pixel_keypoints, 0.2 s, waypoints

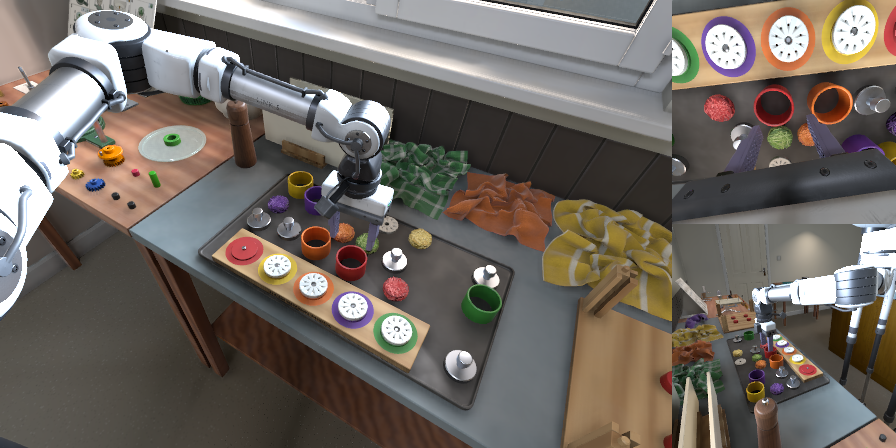R 30 23 669, -4 70 71, -91 -32 26, 62. Base. Camera 568, 4 -70 -72

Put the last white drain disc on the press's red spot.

R554409591564491583526471580 B500500500
